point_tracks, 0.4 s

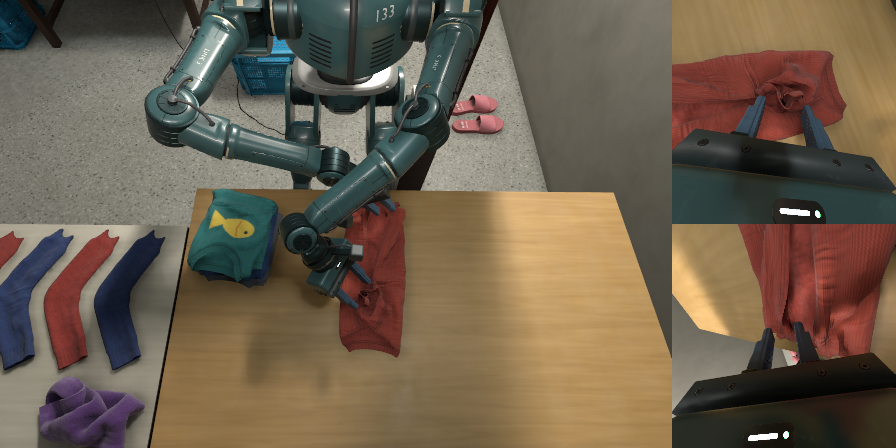R 111 -37 923, 56 35 75, -83 21 52, 29. L 47 143 838, 56 61 56, -47 79 -39, 50. Base. Camera 859, 2 -43 -90
0: (355.7, 185.4, 0.833)
1: (391.8, 204.7, 0.911)
2: (373.1, 209.6, 0.936)
10: (324.9, 258.9, 0.771)
11: (349.8, 304.5, 0.825)
12: (364.5, 276.3, 0.852)
base: (0.000, 0.000, 0.000)

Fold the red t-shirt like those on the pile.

0: (352.9, 178.7, 0.818)
1: (388.8, 200.3, 0.896)
2: (368.4, 205.3, 0.922)
10: (319.7, 253.8, 0.761)
11: (344.6, 301.4, 0.814)
12: (360.8, 271.0, 0.843)
